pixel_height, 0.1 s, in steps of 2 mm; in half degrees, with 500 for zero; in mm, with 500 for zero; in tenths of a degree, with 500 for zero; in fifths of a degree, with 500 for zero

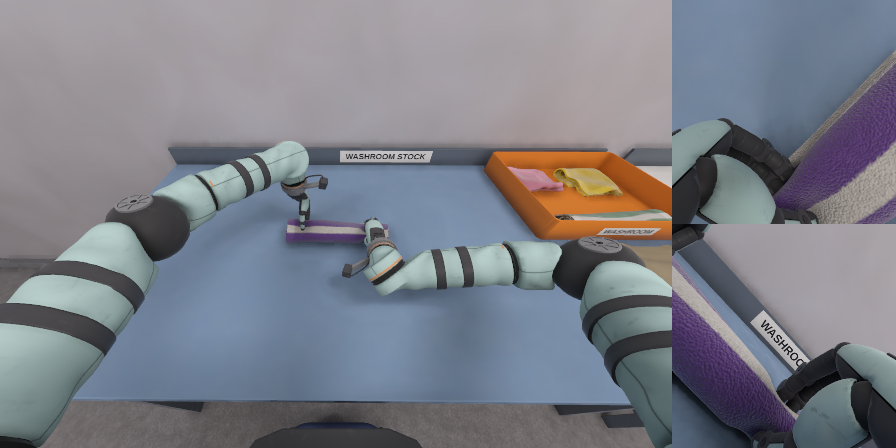R 90 470 404, 1 85 53, 2 -53 85, 20, tips 13 23 104, 17 56 106, 4 56 106. L -92 464 441, -1 85 -52, -2 -52 -85, 22, tips 13 -21 105, 18 -55 106, 3 -55 106. Base. Head 0 34. Camera 1296, 0 72 69, 100 0 0

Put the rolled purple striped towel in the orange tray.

R368235412500500500484t500503500i500498500m500498499 L303223416506500500535t500518500i500480500m500481500 B500500500 E500499
